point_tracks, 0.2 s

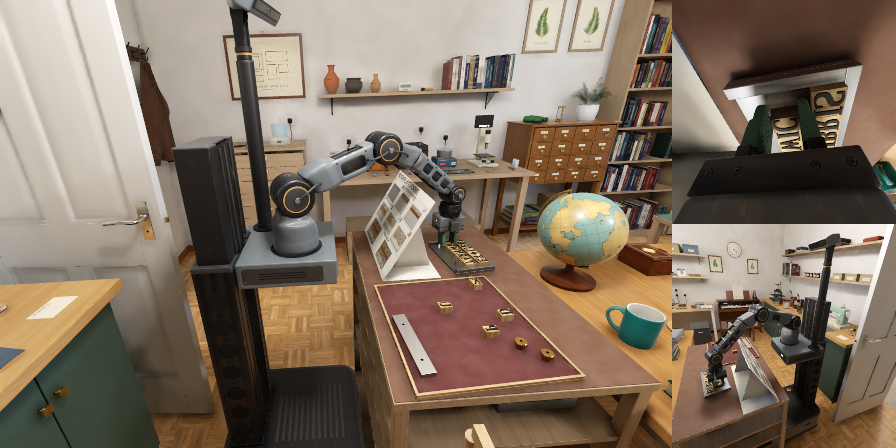R 422 64 1224, 4 93 37, 99 -9 14, 33. Base. Camera 574, -3 -93 -38
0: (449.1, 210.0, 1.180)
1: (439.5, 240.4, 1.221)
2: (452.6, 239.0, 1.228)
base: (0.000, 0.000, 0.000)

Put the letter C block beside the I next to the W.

0: (449.2, 210.2, 1.181)
1: (437.8, 240.8, 1.221)
2: (454.6, 239.0, 1.230)
